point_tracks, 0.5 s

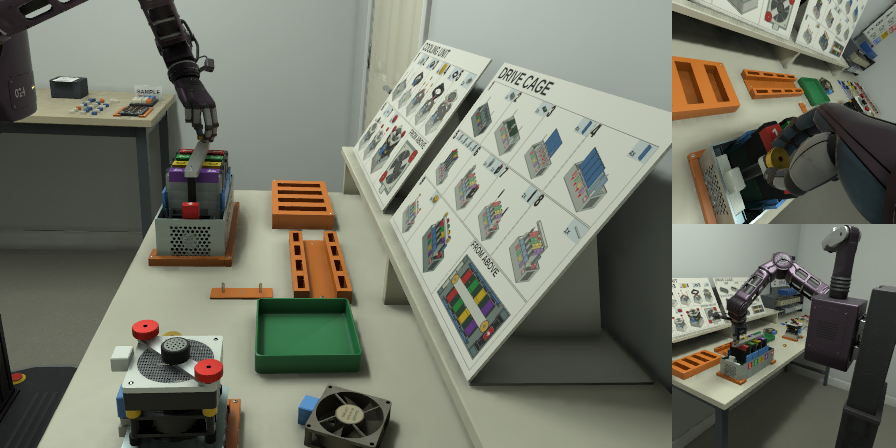R -276 -185 1179, -6 93 37, 63 32 -71, 20, tips 14 23 104, 21 55 105, 5 56 105, -8 36 47, -18 35 43. Base. Camera 458, 6 -93 -37
0: (201.0, 75.2, 1.135)
1: (198.3, 132.3, 1.193)
2: (207.3, 136.2, 1.165)
3: (0.014, 0.023, 0.104)
4: (0.021, 0.055, 0.105)
5: (0.005, 0.056, 0.105)
6: (-0.008, 0.036, 0.047)
7: (-0.018, 0.035, 0.043)
base: (0.000, 0.000, 0.000)

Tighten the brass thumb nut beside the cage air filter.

0: (200.2, 75.0, 1.134)
1: (188.8, 133.2, 1.178)
2: (214.8, 134.9, 1.178)
3: (0.013, 0.016, 0.104)
4: (0.020, 0.063, 0.106)
5: (0.005, 0.063, 0.105)
6: (-0.008, 0.034, 0.052)
7: (-0.018, 0.033, 0.046)
